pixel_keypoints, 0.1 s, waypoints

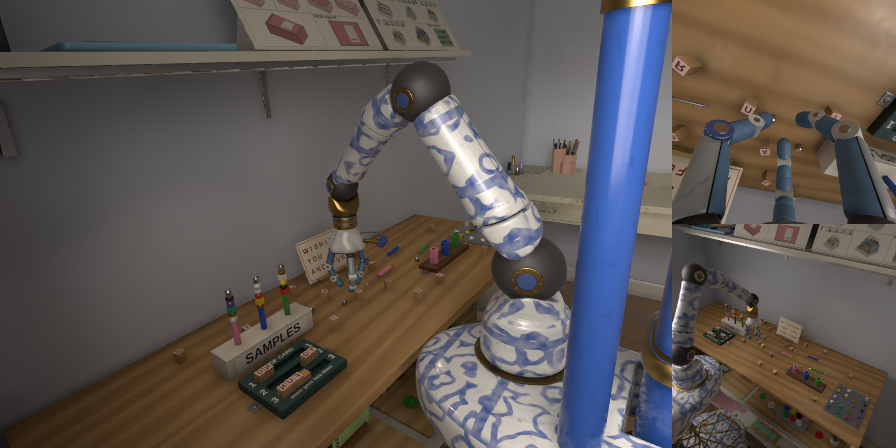R 34 147 1020, 8 95 30, -78 25 -58, 31, tips 0 -23 147, 20 12 147, -21 12 146. Base. Camera 546, -9 -94 -32

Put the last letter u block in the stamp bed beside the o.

R512515529524574530507585528t500500500i500500500m499500500 B500500500
